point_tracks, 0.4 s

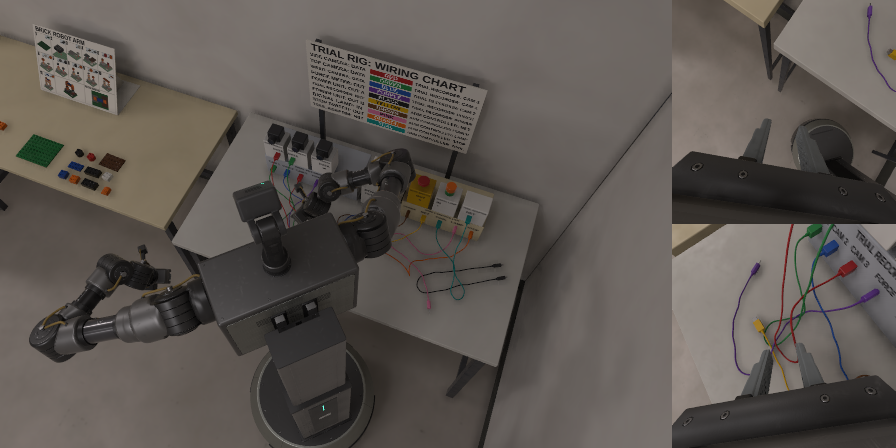R -137 -37 1998, -36 12 92, 66 -66 35, 33. L -586 177 1805, 2 11 99, 100 2 -2, 36. Base. Camera 1874, -1 -48 -88
0: (308.2, 208.1, 1.887)
1: (293.2, 217.7, 1.989)
2: (303.0, 208.4, 2.007)
10: (147.6, 274.9, 1.686)
11: (168.9, 275.7, 1.805)
12: (152.4, 275.4, 1.806)
base: (0.000, 0.000, 0.000)

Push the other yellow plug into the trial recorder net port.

0: (289.1, 209.7, 1.944)
1: (274.4, 222.8, 2.038)
2: (281.2, 212.0, 2.061)
10: (147.6, 275.0, 1.686)
11: (168.9, 275.8, 1.805)
12: (152.4, 275.5, 1.806)
